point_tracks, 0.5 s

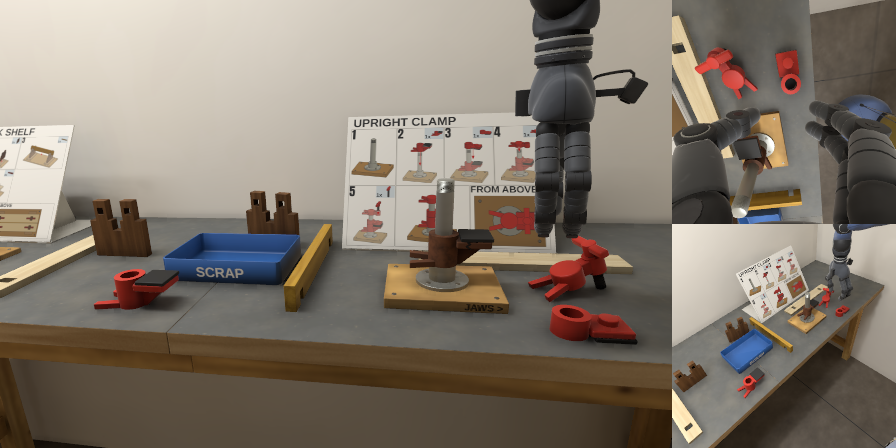R 280 -17 546, 9 96 27, -37 28 -88, 62, tips 0 -43 176, 15 42 178, -15 41 178. Base. Camera 311, -3 -96 -29
0: (558.8, 113.6, 0.513)
1: (551.7, 202.2, 0.582)
2: (557.0, 218.9, 0.509)
3: (0.000, -0.043, 0.176)
4: (0.015, 0.042, 0.178)
5: (-0.015, 0.041, 0.178)
base: (0.000, 0.000, 0.000)

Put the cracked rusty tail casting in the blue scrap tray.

0: (493.9, 57.5, 0.555)
1: (490.0, 146.6, 0.626)
2: (487.1, 154.3, 0.553)
3: (0.000, -0.044, 0.176)
4: (0.015, 0.042, 0.177)
